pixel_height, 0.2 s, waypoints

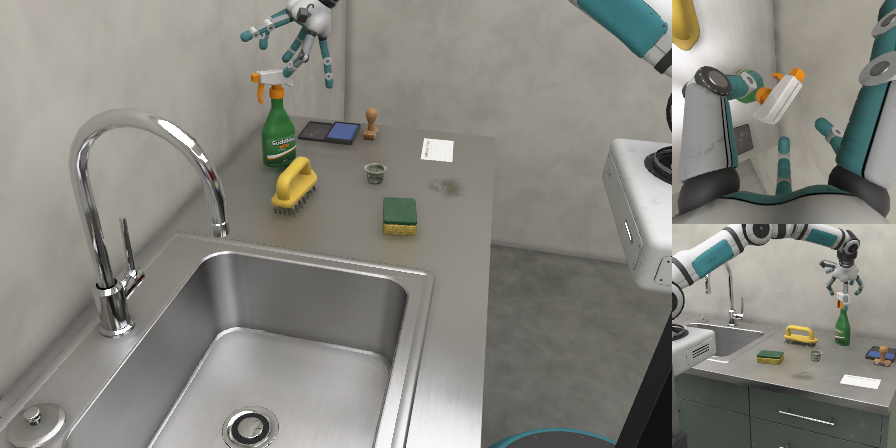R -114 361 1243, -58 81 -4, -34 -19 92, 88, tips 0 -52 146, 112 -37 129, 30 42 146, -30 42 146, -112 -37 129. Camera 607, 1 53 85, 100 -1 0

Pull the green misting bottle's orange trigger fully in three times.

R281054255508514492521t500488500i500500500m507510500r492510500l500500500
